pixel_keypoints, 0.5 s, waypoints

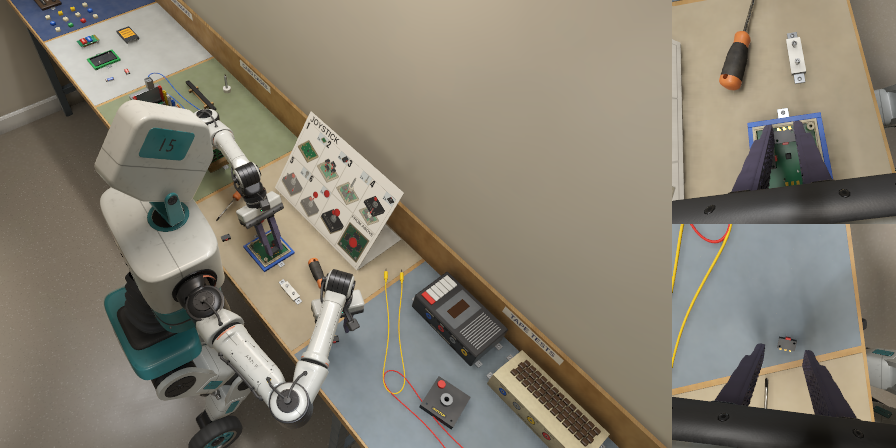R -2 293 1565, -4 58 81, -96 20 -19, 52. L -188 74 1724, 23 81 53, -78 48 -40, 27. Base. Camera 1483, 5 -60 -80

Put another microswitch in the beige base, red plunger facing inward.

R501629503512656501486664502 L426488503435538506440534500 B500500500
